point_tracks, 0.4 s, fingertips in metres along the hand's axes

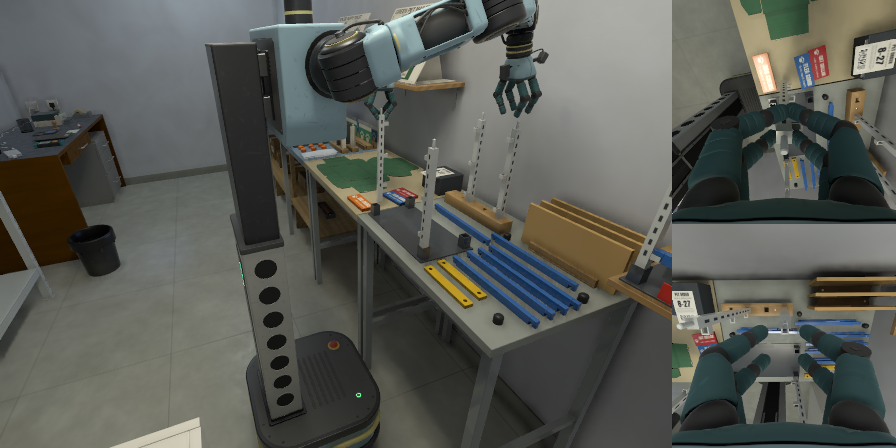R 491 -315 966, 20 83 51, 36 43 -83, 32, tips 18 -24 131, 19 24 131, -19 24 131, -19 -24 131. L 149 -371 1200, 3 88 47, 98 -11 14, 0, tips 19 8 125, 19 -2 122, -19 -13 130, -19 14 130. Base. Camera 1350, -3 -88 -47
0: (517.4, 60.9, 0.905)
1: (507.3, 106.4, 0.988)
2: (522.1, 109.3, 0.945)
3 thumb: (0.018, -0.024, 0.131)
4 index: (0.019, 0.024, 0.131)
5 middle: (-0.019, 0.024, 0.131)
6 ring: (-0.019, -0.024, 0.131)
10: (379.8, 75.7, 1.143)
11: (381.8, 113.6, 1.201)
12: (376.1, 114.0, 1.198)
13 thumb: (0.019, 0.008, 0.125)
14 index: (0.019, -0.002, 0.122)
15 middle: (-0.019, -0.013, 0.130)
16 ring: (-0.019, 0.014, 0.130)
base: (0.000, 0.000, 0.000)

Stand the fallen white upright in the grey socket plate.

0: (517.4, 60.8, 0.905)
1: (507.3, 106.4, 0.988)
2: (522.2, 109.3, 0.945)
10: (379.8, 75.5, 1.143)
11: (384.6, 113.2, 1.202)
12: (373.2, 114.0, 1.197)
13 thumb: (0.019, 0.018, 0.130)
14 index: (0.019, -0.016, 0.128)
15 middle: (-0.019, -0.010, 0.129)
16 ring: (-0.019, 0.010, 0.129)
